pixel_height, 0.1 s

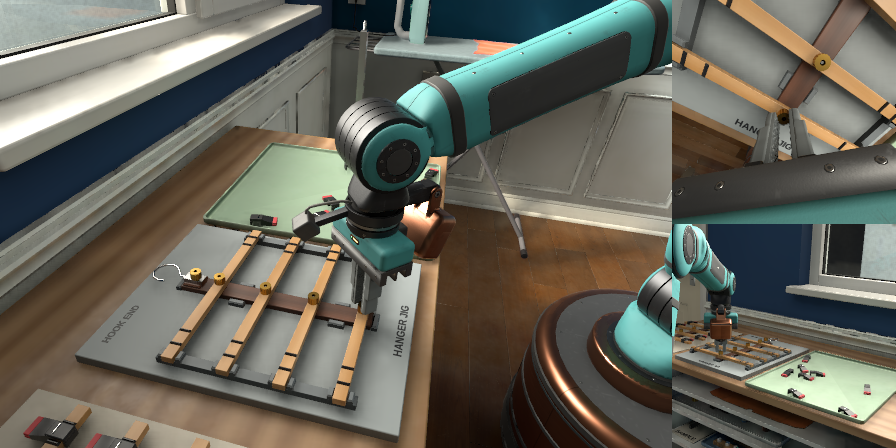R 56 409 443, 0 100 0, -52 0 86, 14. Base. Camera 467, 2 55 84, 100 -4 0

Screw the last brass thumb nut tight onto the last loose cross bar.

R363298058500501500486 B500500500
